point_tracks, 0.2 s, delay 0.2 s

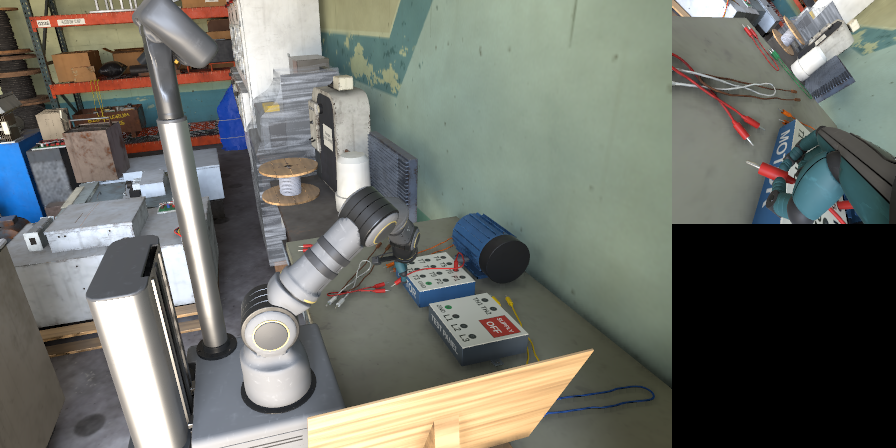R 188 157 1310, 16 90 40, 4 -41 91, 1, tips 14 28 91, 16 46 92, 6 37 53. Base. Camera 764, -6 -91 -41
0: (397.4, 241.1, 1.263)
1: (402.4, 281.2, 1.301)
2: (401.7, 277.3, 1.320)
3: (0.014, 0.028, 0.091)
4: (0.016, 0.046, 0.092)
5: (0.006, 0.037, 0.053)
base: (0.000, 0.000, 0.000)

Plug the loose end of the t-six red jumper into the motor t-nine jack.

0: (400.0, 204.3, 1.292)
1: (420.5, 241.9, 1.306)
2: (422.1, 238.6, 1.322)
3: (0.018, 0.050, 0.076)
4: (0.021, 0.025, 0.075)
